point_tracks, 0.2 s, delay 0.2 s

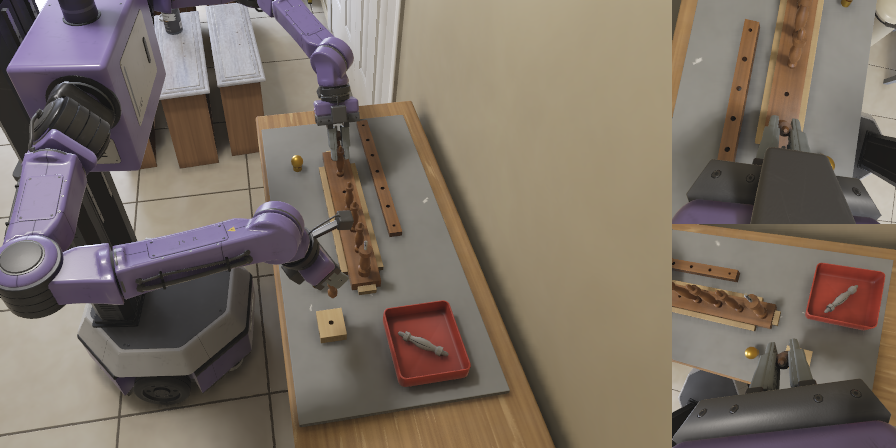R -2 91 1037, 43 37 82, 53 63 -56, 18. L 9 -161 1330, 9 93 35, -99 13 -11, 17. Base. Camera 988, 0 -66 -75
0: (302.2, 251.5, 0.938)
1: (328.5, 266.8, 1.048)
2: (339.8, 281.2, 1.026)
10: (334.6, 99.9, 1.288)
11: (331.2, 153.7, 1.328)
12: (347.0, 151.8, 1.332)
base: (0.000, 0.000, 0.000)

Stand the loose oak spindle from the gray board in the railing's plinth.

0: (312.9, 199.0, 0.980)
1: (331.8, 217.5, 1.092)
2: (340.0, 222.6, 1.083)
10: (334.9, 103.3, 1.294)
11: (334.6, 156.2, 1.336)
12: (343.2, 155.2, 1.338)
